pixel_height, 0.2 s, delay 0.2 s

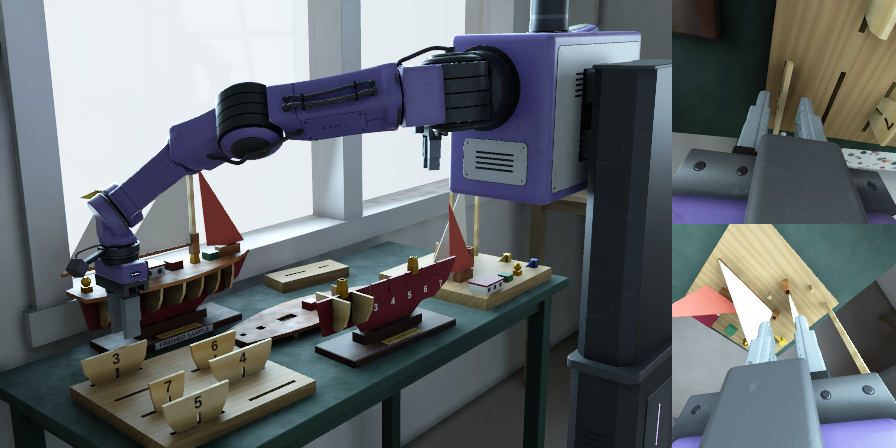R 226 317 1871, 0 100 0, -23 0 97, 24. L -374 492 1267, 0 100 0, 71 0 -71, 30. Base. Camera 598, 0 24 97, 100 2 0

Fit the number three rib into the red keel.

R430163281500500500500 L127348066 B500500500
